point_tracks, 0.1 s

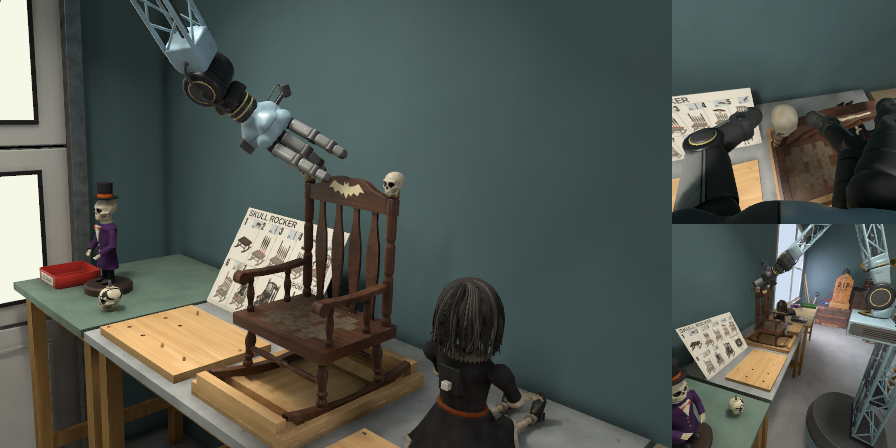R -60 -129 1334, 67 55 49, 50 14 -85, 59, tips 0 -42 176, 30 119 161, 0 40 178, -30 122 160. Camera 589, 4 -98 -21
0: (266.8, 128.6, 1.275)
1: (299.0, 162.5, 1.367)
2: (315.9, 164.6, 1.300)
3: (0.000, -0.042, 0.176)
4: (0.030, 0.119, 0.161)
5: (0.000, 0.040, 0.178)
6: (-0.030, 0.122, 0.160)

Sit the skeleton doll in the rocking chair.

0: (264.6, 124.8, 1.271)
1: (296.9, 159.1, 1.363)
2: (314.1, 160.9, 1.295)
3: (0.000, -0.043, 0.175)
4: (0.030, 0.124, 0.158)
6: (-0.030, 0.124, 0.157)
